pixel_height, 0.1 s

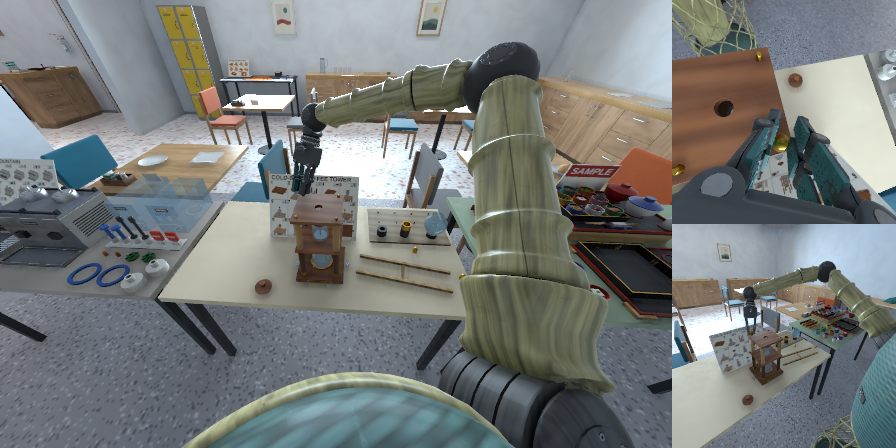R -124 422 682, -24 91 -35, -83 -1 56, 20. Base. Head -27 41. Camera 771, 0 66 76, 100 0 0

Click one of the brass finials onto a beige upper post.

R300188344500500500480 B500500500
